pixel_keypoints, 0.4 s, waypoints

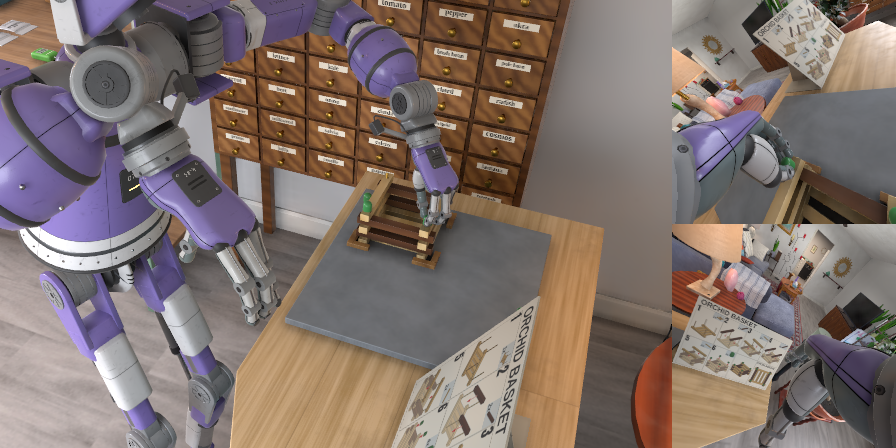R -114 54 715, -2 78 63, 81 39 -45, 96, tips 15 -12 123, 21 106 124, 4 106 125, -13 107 122. L 177 -17 1317, -2 79 61, -48 -55 69, 9, tips 15 -36 124, 24 -60 125, 6 -60 125, -11 -44 55. Base. Camera 927, 3 -78 -63

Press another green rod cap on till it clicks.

L596416506587489504592497508t502481493i497509496m499509495r500500500 B500500500
